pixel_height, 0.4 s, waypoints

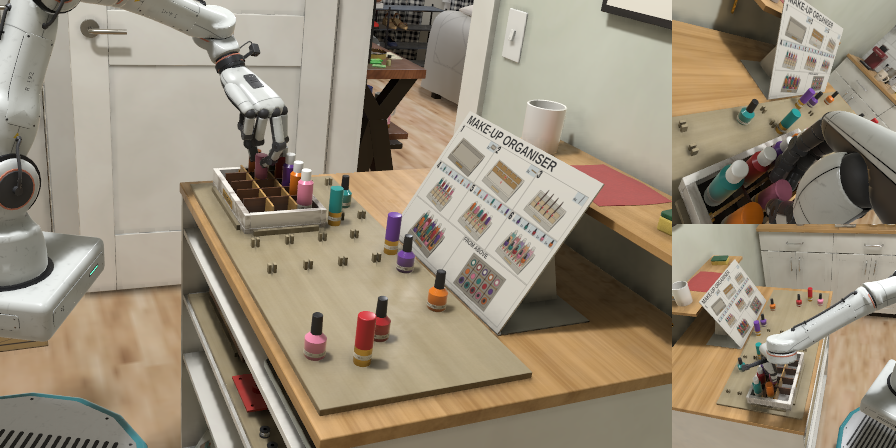R -117 557 1608, 1 100 -1, 78 -2 -62, 19, tips 21 46 176, 34 86 178, 9 87 177, -15 61 80, -31 59 72. Camera 668, 3 40 92, 100 -8 0

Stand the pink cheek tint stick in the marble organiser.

R260158105500500499485t500510498i498493498m500496498r500500500l501500500
